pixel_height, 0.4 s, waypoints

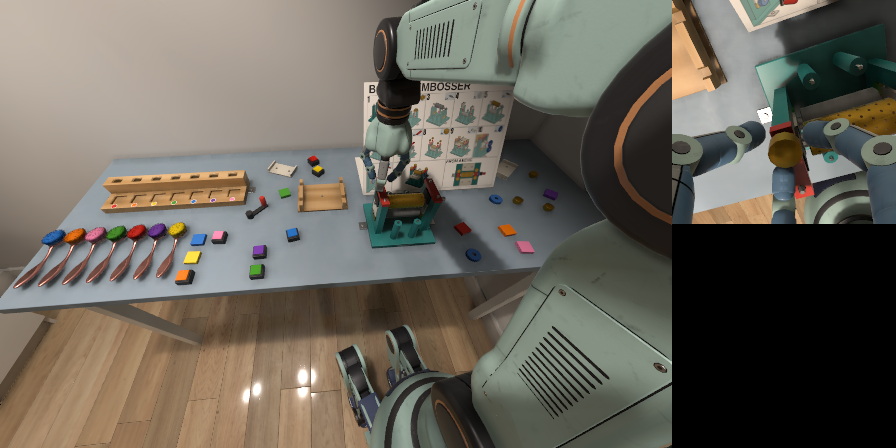R 107 359 404, 3 100 1, 73 -2 -68, 32, tips 0 -24 147, 21 12 147, -21 12 147. Base. Camera 507, 0 80 60, 100 0 0

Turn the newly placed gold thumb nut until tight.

R380178149497389500501t500500500i500500500m501499500 B500500500
